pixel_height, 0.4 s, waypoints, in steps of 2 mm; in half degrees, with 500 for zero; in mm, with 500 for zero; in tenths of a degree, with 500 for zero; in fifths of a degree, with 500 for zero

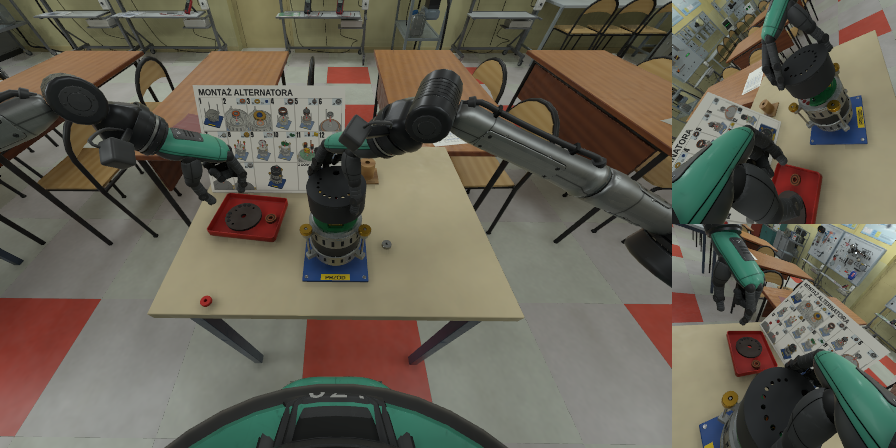R -7 310 334, -21 97 -7, -63 -8 77, 96, tips 15 -16 121, 21 107 124, 4 105 125, -13 102 122, -28 98 106. L -211 324 338, 0 100 -1, -82 0 -57, 26, tips 15 -18 124, 16 -75 125, 7 -44 74, -10 -40 66, -21 -39 59. Base. Head 0 48. Camera 1366, 0 78 63, 100 0 0

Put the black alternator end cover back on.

R331187528500500500496t498515503i498494502m501488501r502493501l500502499 L225192521500500500507t499507501i499490501m500500500l500500500 B500500500
